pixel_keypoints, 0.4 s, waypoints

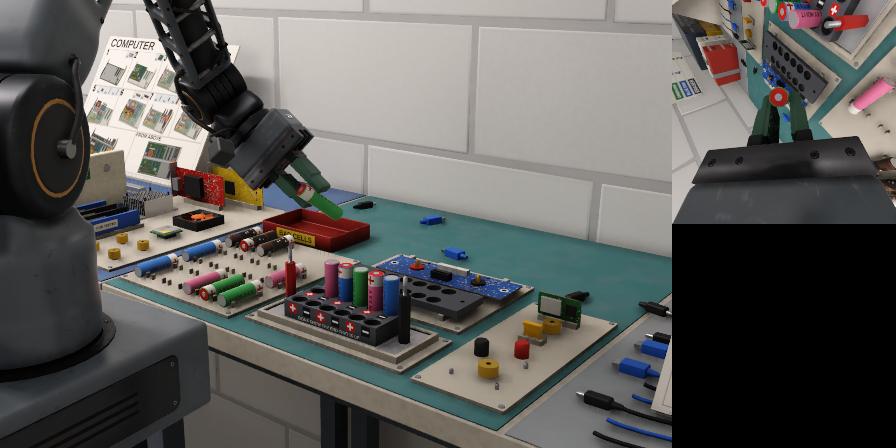R -31 -42 1088, 69 71 -13, -66 70 27, 16. Base. Camera 1213, -1 -96 -29

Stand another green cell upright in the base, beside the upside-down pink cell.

R452333481488452462472460452 B500500500
